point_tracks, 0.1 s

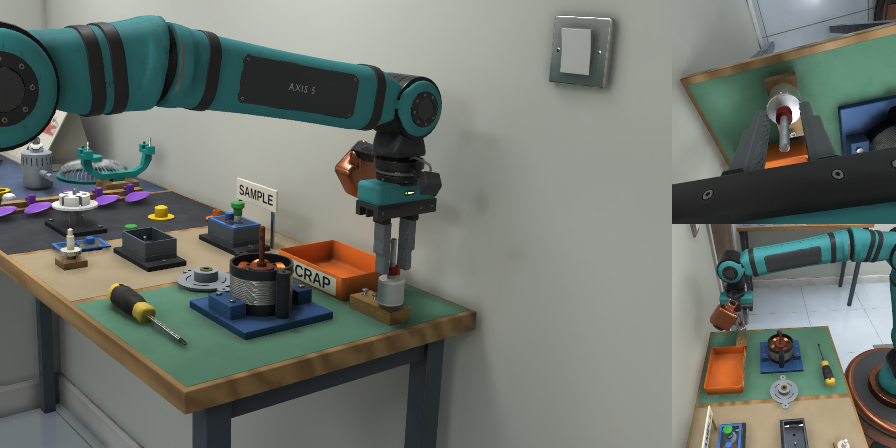R 81 55 1221, -4 97 25, -78 12 -61, 31. Camera 442, 4 -97 -25
0: (397.2, 179.0, 1.192)
1: (405.5, 259.1, 1.237)
2: (378.7, 264.5, 1.206)

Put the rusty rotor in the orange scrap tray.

0: (398.3, 159.5, 1.185)
1: (406.7, 240.6, 1.231)
2: (379.7, 245.6, 1.199)
